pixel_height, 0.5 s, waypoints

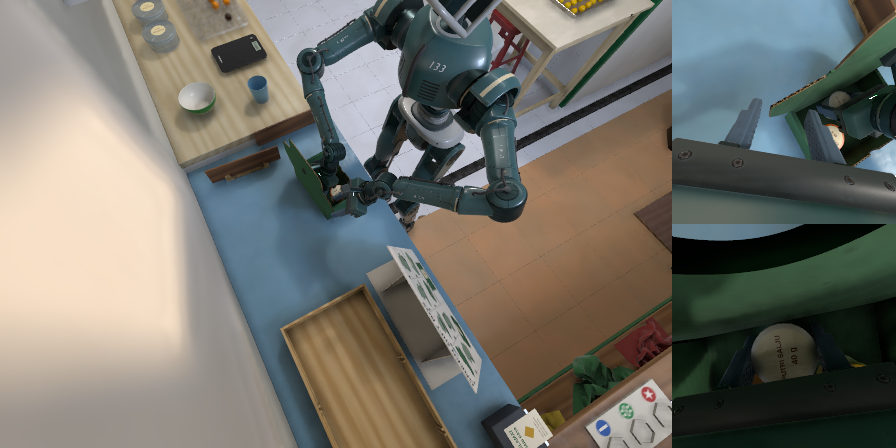R -80 1098 579, -35 91 -23, -56 -1 83, 58. L -3 945 444, -66 75 5, 7 0 100, 50. Base. Camera 1129, 0 93 37, 100 0 0

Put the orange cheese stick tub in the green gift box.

R315191024500500500513 L335205184500500500500 B500500500
